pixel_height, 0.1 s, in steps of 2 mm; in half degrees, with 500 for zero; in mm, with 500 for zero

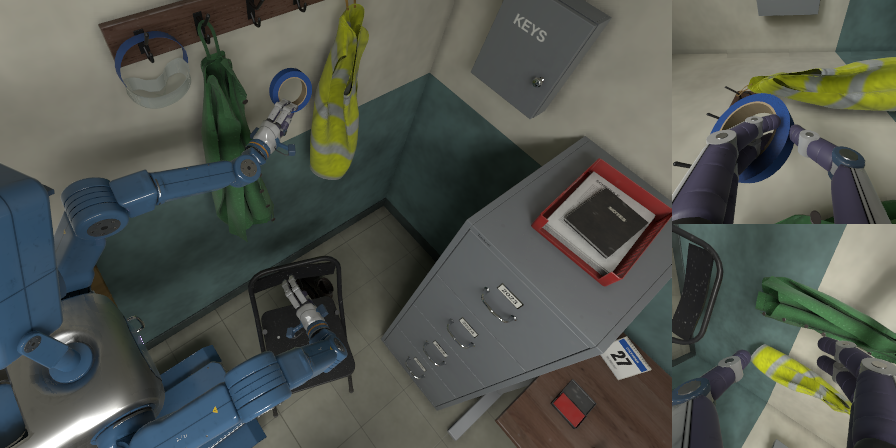R -11 1101 436, -38 33 86, -51 -85 10, 74, tips 0 -46 146, 12 45 147, -12 45 147. L -53 763 811, 44 -2 90, -5 100 5, 8, tips 0 13 145, 12 -12 146, -12 -14 146. Camera 2255, 8 85 52, 100 -9 0

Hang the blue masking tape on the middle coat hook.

R296288577500500500501t500500500i500500500m500501500 L286091774497496487492t500480489i500516493m500518492
